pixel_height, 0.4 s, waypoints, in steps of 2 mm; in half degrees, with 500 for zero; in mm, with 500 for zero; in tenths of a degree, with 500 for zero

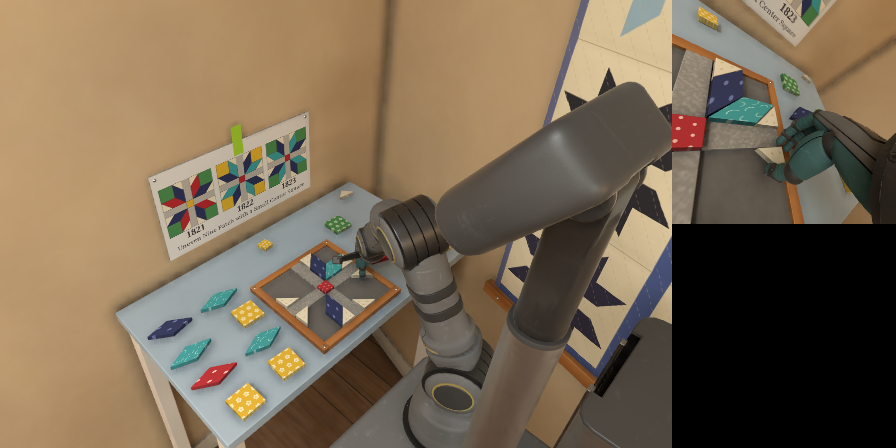R 74 843 872, 0 100 0, -3 0 100, 29, tips 12 19 105, 18 60 105, 3 61 106. Base. Camera 1691, 1 63 78, 100 -1 0

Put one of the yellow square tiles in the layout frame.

R361265429500500500503t500498500i499502500m500502500 B499501500
